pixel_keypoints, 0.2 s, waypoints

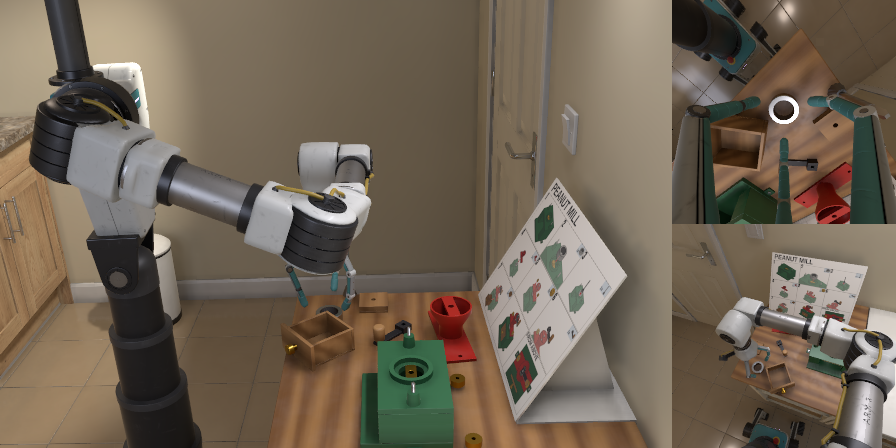R -17 151 1490, 6 92 40, 96 -15 21, 82, tips 0 -48 200, 41 24 200, -41 24 199. Camera 779, -6 -92 -40

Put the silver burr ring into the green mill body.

R488546507467630506517616507t500500500i500500500m500501501
